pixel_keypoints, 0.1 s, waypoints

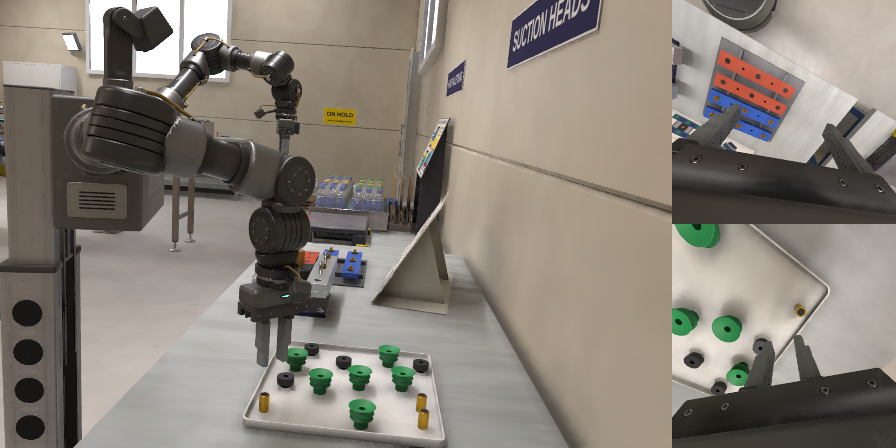R -102 212 927, -7 98 18, -75 7 -66, 27. L -167 -210 1819, -7 98 17, -16 -18 97, 110. Base. Camera 450, 7 -98 -18

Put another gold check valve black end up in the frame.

R433605458442711459417722457 L449343500 B500500500
